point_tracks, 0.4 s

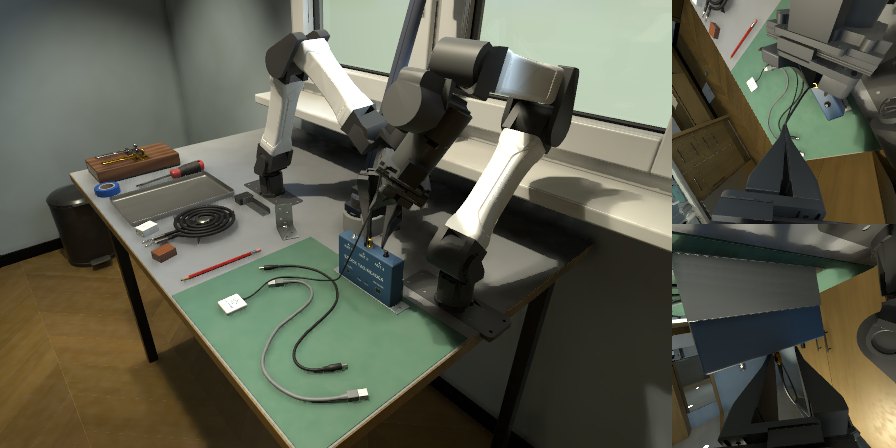R 68 30 779, -25 75 -62, 96 12 -25, 28. L 60 -32 693, -51 73 45, 85 50 14, 0. Camera 513, -1 -87 -49
0: (385.6, 192.2, 0.853)
1: (360.5, 238.4, 0.785)
2: (387.1, 241.7, 0.774)
10: (418.5, 140.5, 0.639)
11: (378.5, 206.2, 0.695)
12: (367.9, 199.7, 0.692)

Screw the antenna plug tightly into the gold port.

0: (356.7, 189.7, 0.856)
1: (359.5, 239.8, 0.778)
2: (385.4, 236.4, 0.786)
10: (418.4, 140.5, 0.639)
11: (378.4, 206.1, 0.694)
12: (367.8, 199.7, 0.692)
